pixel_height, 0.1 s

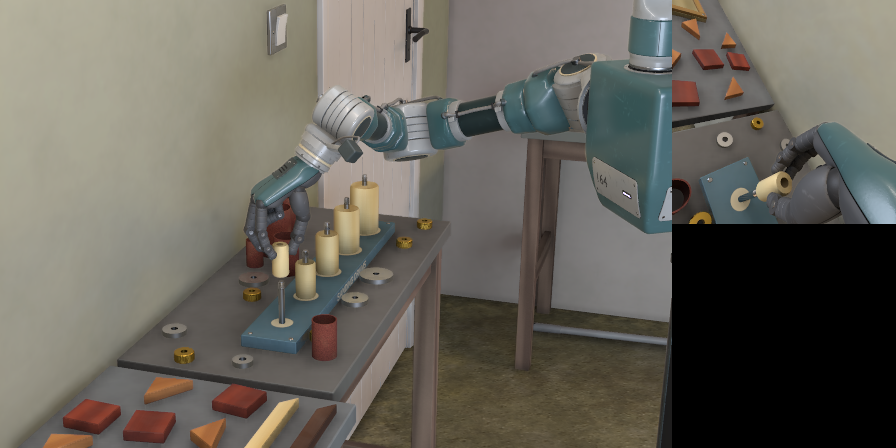R -87 607 1582, 0 100 0, -96 0 -28, 18, tips 15 28 124, 24 61 125, 6 62 124, -10 43 56, -22 41 51. Base. Camera 752, 0 34 94, 100 0 0

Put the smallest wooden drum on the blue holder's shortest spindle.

R279249141500500500485t502515495i498492497m500494497r500501500l500500500 B500500500
